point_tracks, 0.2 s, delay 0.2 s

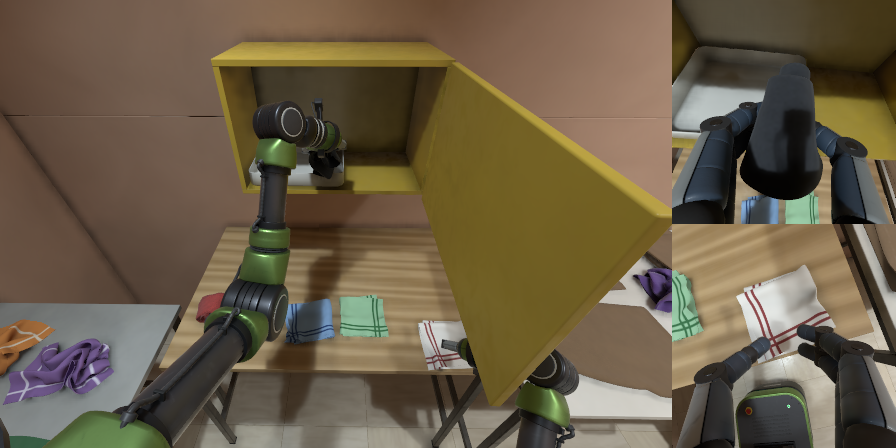R 317 316 732, 4 33 94, 97 21 -11, 29, tips 0 -24 145, 12 22 146, -12 22 146. L -31 -199 754, 1 -7 100, 100 2 -1, 21, tips 0 19 146, 12 -18 147, -12 -19 147. Base. Head 7 39. Camera 1575, 0 -78 -63
0: (480.6, 352.1, 0.619)
1: (450.2, 345.0, 0.735)
2: (469.9, 350.0, 0.730)
3: (0.000, -0.024, 0.145)
4: (0.012, 0.022, 0.146)
5: (-0.012, 0.022, 0.146)
10: (320.3, 136.3, 0.635)
11: (331.1, 147.1, 0.754)
12: (315.6, 146.9, 0.755)
13: (0.000, 0.019, 0.146)
14: (0.012, -0.018, 0.147)
15: (-0.012, -0.019, 0.147)
base: (0.000, 0.000, 0.000)
head: (0.128, 0.680)

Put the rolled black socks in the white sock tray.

0: (480.5, 352.1, 0.619)
1: (450.1, 345.0, 0.735)
2: (469.9, 350.0, 0.730)
5: (-0.012, 0.023, 0.146)
10: (320.4, 128.8, 0.668)
11: (327.9, 140.7, 0.787)
12: (318.6, 140.6, 0.788)
13: (0.000, 0.017, 0.145)
14: (0.012, -0.016, 0.147)
15: (-0.012, -0.017, 0.147)
